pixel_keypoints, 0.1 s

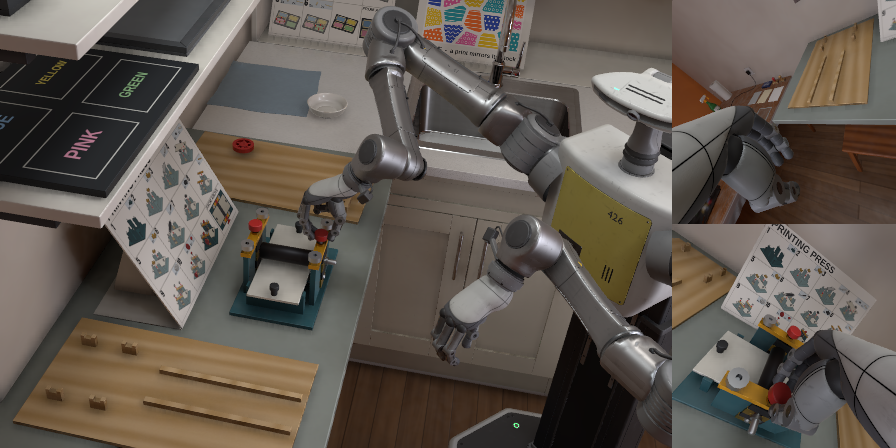R -31 20 1773, -5 81 58, -95 -22 21, 22, tips 15 30 134, 26 68 135, 6 67 134, -11 46 60. L 211 214 1489, -6 80 60, 84 -28 46, 30, tips 15 -28 134, 25 -74 135, 7 -73 135, -11 -74 131. Base. Camera 1235, 6 -80 -60

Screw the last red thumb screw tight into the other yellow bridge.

R486444498489518499478510500t498512497i499496498m500497499r500500500 L629605500628674499608687501t500500500i499499500m500501500r500500500 B500500500
